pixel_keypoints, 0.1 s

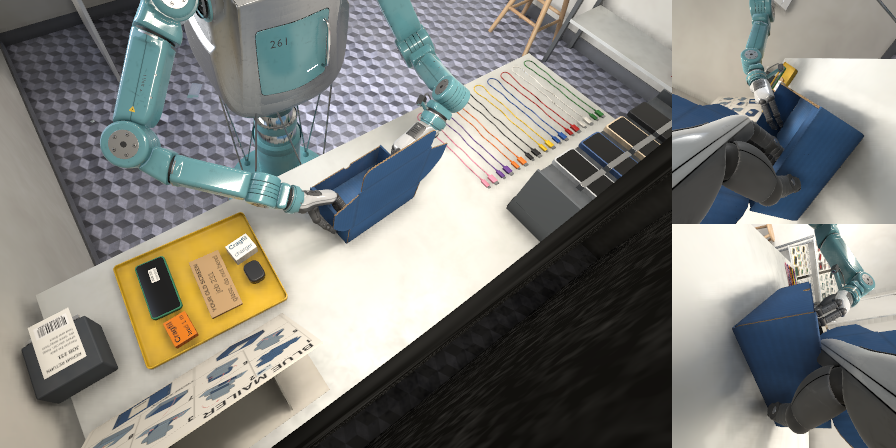R 1 4 1003, 42 73 53, 80 -58 17, 6, tips 13 34 123, 21 54 124, 4 57 125. L 170 -138 1051, -7 74 67, 80 -36 48, 3, tips 15 -36 124, 21 -54 125, 4 -54 126. Base. Camera 890, 6 -49 -87

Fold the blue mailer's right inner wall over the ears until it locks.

R478447503497506502504500501t503504499i500498499m500498499 L573360499566420498562422501t506473488i498522488m500509496 B500500500
